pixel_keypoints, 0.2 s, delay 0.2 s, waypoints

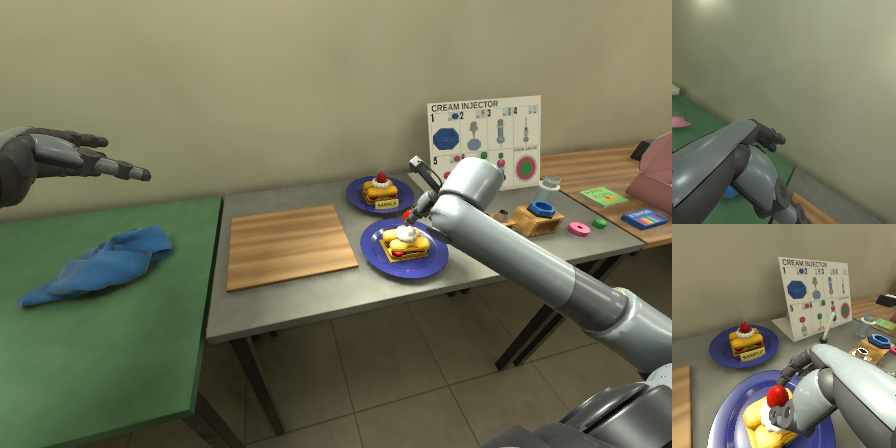R 183 -16 638, -42 52 74, 61 -44 66, 14, tips 17 25 123, 25 67 125, 6 44 70, -13 41 62. L -309 -89 380, 45 -5 89, 83 39 -40, 96, tips 17 13 122, 29 -106 123, 6 -107 125, -18 -107 121. Base. Head -23 39. Camera 502, 0 -78 -63

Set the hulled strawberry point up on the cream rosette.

R610460539572507538576500529t500502499i500498499m500500500r500500500 L145378500 B500500501 E498501
